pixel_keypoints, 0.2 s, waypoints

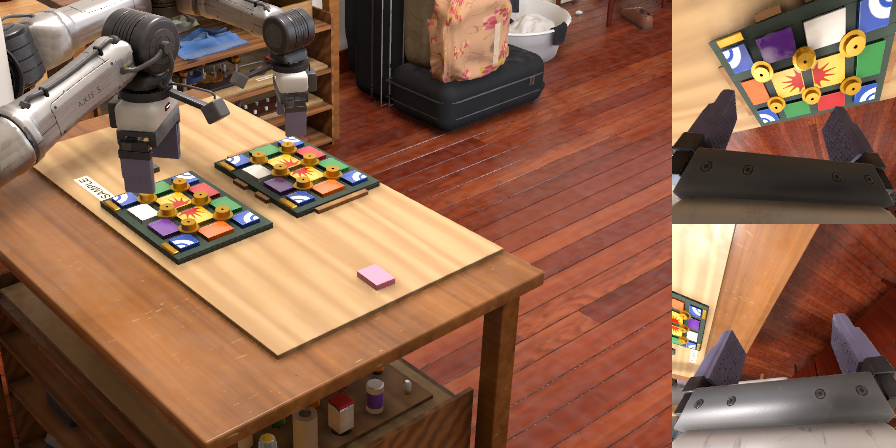R -242 -77 1428, 1 87 49, -19 48 -85, 94. L -85 -201 2050, 1 87 49, -20 -48 85, 94. Base. Camera 991, -1 -87 -49

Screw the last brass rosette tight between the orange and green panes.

done
